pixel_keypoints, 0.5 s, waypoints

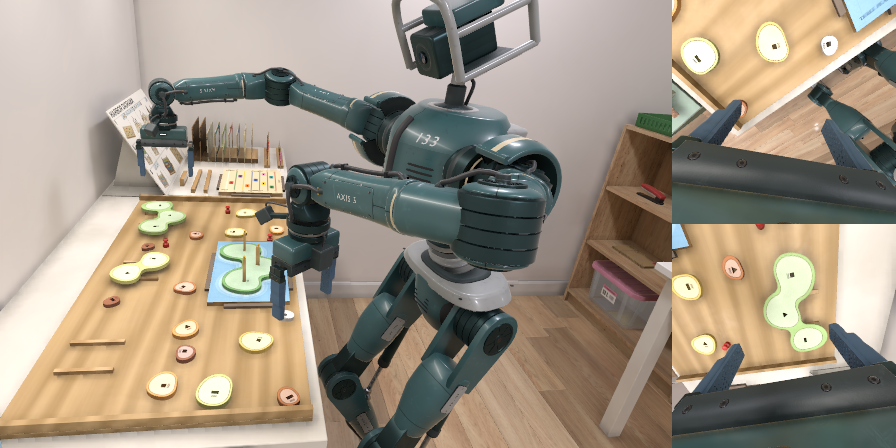R -455 -142 1207, -9 90 42, -97 1 -24, 110. L -56 127 766, -9 91 41, 66 -26 71, 104. Base. Camera 574, 9 -90 -42

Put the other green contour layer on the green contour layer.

R330407535356469532312470535 B500500500
